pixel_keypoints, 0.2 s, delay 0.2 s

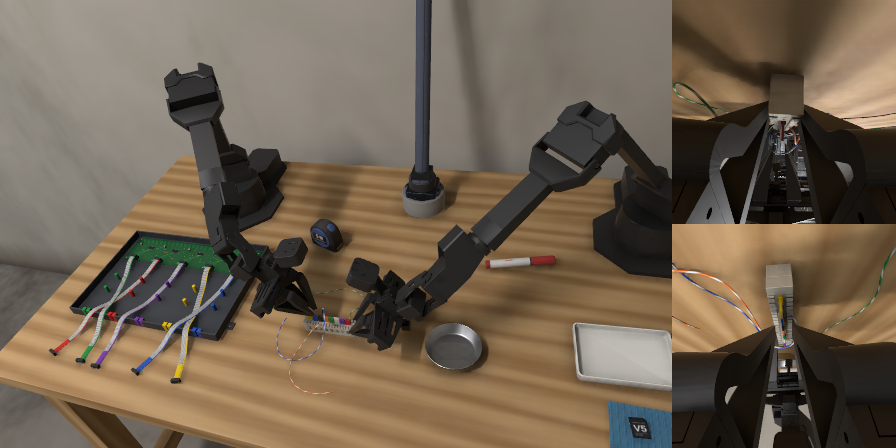R -48 160 976, 72 62 32, 27 -66 70, 14. L 35 193 974, -63 44 64, -26 66 -71, 19. Camera 795, -16 -75 -64

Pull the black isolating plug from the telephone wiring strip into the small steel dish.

R427568499472635498478615498 L562618500516659504519641496
